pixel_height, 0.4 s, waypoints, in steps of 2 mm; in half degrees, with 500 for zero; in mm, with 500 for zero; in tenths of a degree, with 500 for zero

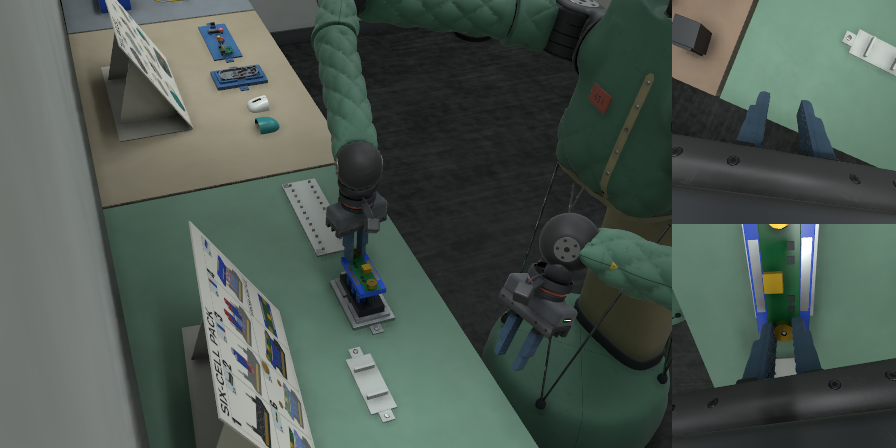R 57 1007 1130, 0 100 0, -86 0 -51, 18. L 296 926 796, -32 91 -27, -53 7 84, 30. Base. Camera 1886, 1 64 77, 100 -2 0

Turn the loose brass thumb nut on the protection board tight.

R354250440500601500482 L510354480 B500500500
